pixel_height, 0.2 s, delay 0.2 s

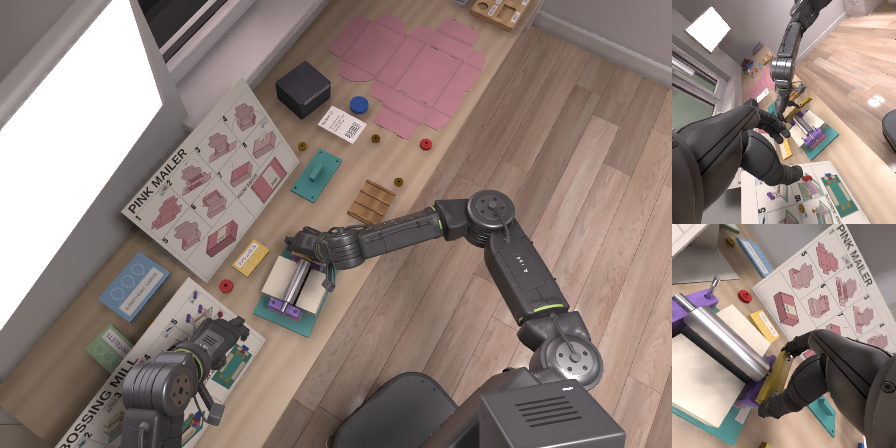R -45 1074 369, 5 99 13, -92 0 40, 71, tips 13 -2 105, 21 82 106, 5 82 105, -9 36 47, -18 35 43. L -165 854 117, 0 100 -1, -49 -1 -87, 40, tips 12 -13 104, 20 -66 105, 6 -66 105, -8 -34 55, -18 -33 50. Base. Camera 1178, 2 92 38, 100 -2 0

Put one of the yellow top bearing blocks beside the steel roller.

R306255092500500500485t501522500i499487501m500489500r500500500l500500500 L230348324500500500499t500501500i500500500m500500500r500500500l500500500 B500500500
